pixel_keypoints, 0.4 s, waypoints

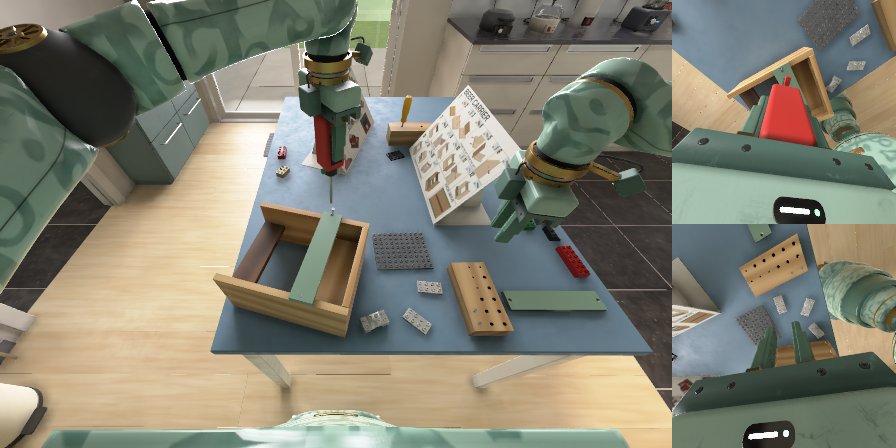R 285 8 434, 1 64 76, -19 75 -63, 22. L -12 -144 473, 0 64 77, 57 63 -53, 42. Base. Head 0 50. Camera 632, 0 -64 -77

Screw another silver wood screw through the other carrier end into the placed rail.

R707423501661492500666520500 L493301559502405557487386542 B500500500
